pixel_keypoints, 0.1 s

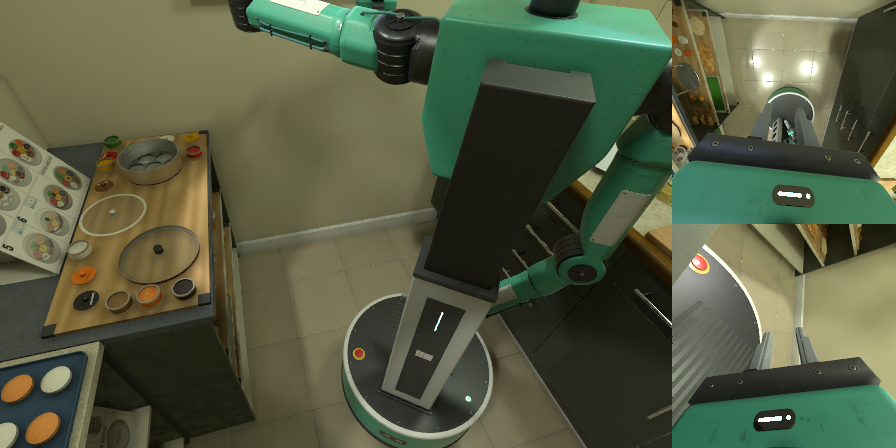R 251 274 1272, -67 1 74, -32 -91 -27, 34. L 110 -552 1092, -3 70 72, 99 -7 10, 34. Base. Camera 1613, 2 -70 -71

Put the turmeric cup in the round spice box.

R598621500571622500567603500 L539163501 B542519563
